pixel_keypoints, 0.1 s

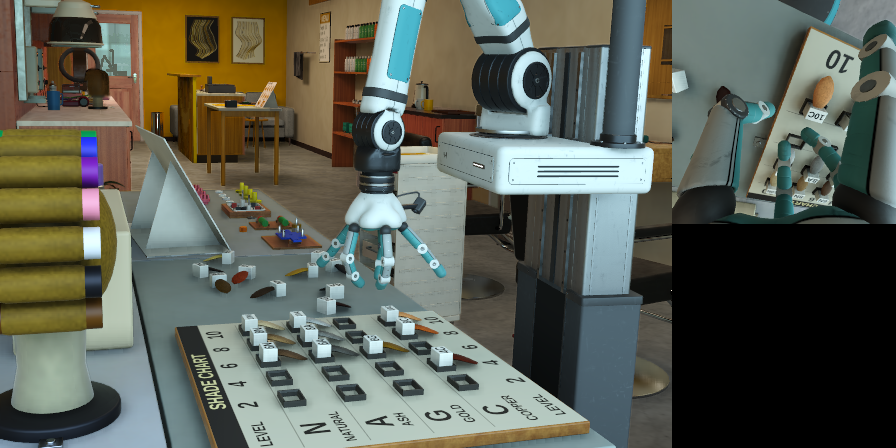R 66 91 1432, -2 98 18, -31 16 -94, 45, tips 0 -31 147, 109 -36 132, 18 25 146, -18 25 146, -108 -35 134. Base. Camera 433, 2 -98 -18

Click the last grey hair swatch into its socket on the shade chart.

R526468535534561533514573537t500500500i504499497m500500500r499501500l496499496 B500500500
